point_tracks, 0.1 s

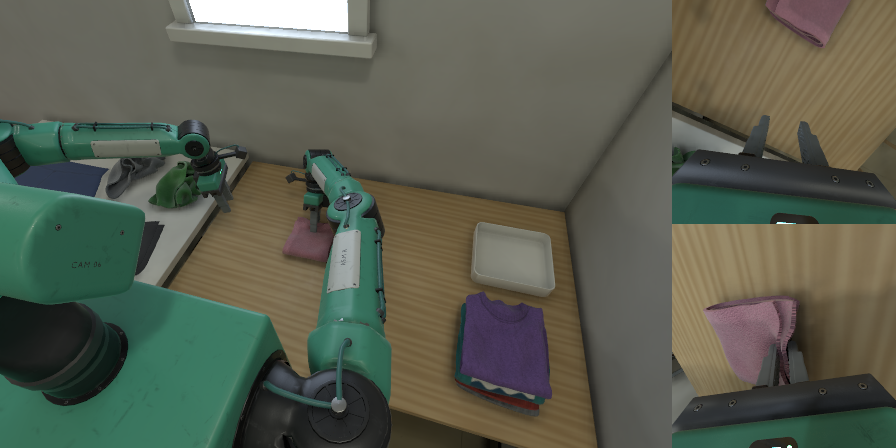R -66 10 1105, -8 91 41, 24 -38 89, 12. L -301 -60 977, 15 66 74, 5 74 -67, 38. Base. Camera 871, -5 -64 -77
0: (315.9, 189.7, 1.056)
1: (312.3, 228.0, 1.090)
2: (315.3, 224.1, 1.119)
10: (208.4, 167.7, 0.889)
11: (224.6, 208.8, 0.958)
12: (227.8, 194.1, 0.997)
base: (0.000, 0.000, 0.000)

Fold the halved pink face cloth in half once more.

0: (316.2, 191.1, 1.059)
1: (312.4, 229.1, 1.094)
2: (314.9, 226.0, 1.117)
10: (208.5, 167.7, 0.889)
11: (224.7, 208.8, 0.958)
12: (227.9, 194.2, 0.997)
